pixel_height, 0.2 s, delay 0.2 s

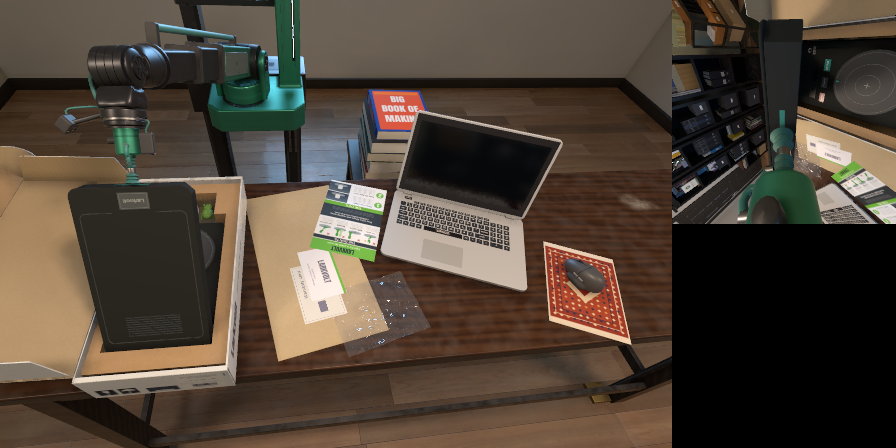R -325 470 456, 7 78 -62, -32 61 73, 40. Camera 812, 5 77 64, 100 -6 0

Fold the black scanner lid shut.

R151182289499500500500
